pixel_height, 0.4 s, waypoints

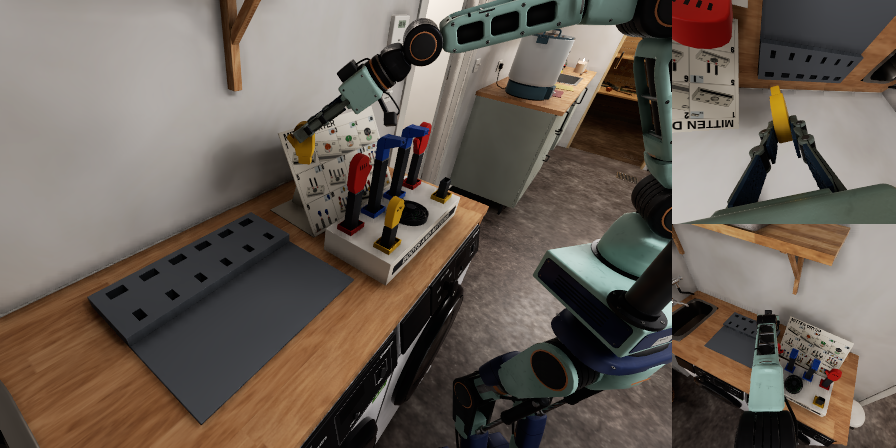R -41 267 710, -71 69 15, -20 0 -98, 21. Base. Camera 604, 5 58 81, 100 -9 0

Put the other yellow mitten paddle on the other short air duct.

R368104389500465499480 B500500500
